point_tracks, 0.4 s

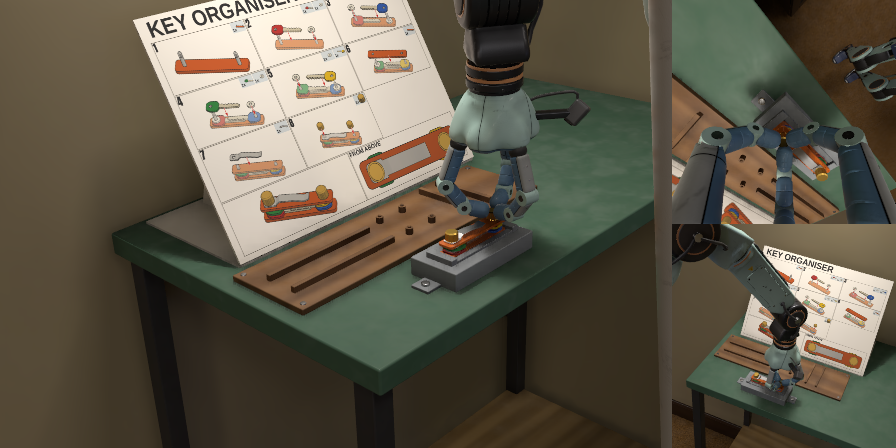R 177 -10 1057, 6 90 43, -48 41 -78, 9, tips 0 -13 131, 11 5 132, -11 7 132. Base. Camera 495, -6 -90 -43
0: (493.3, 112.5, 1.005)
1: (496.8, 208.9, 1.069)
2: (487.9, 219.3, 1.046)
3: (0.000, -0.013, 0.131)
4: (0.011, 0.005, 0.132)
5: (-0.011, 0.007, 0.132)
base: (0.000, 0.000, 0.000)

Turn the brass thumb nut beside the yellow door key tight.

0: (493.0, 112.4, 1.005)
1: (500.9, 213.2, 1.058)
2: (483.4, 215.0, 1.057)
3: (0.000, -0.009, 0.129)
4: (0.005, 0.003, 0.128)
5: (-0.004, 0.002, 0.127)
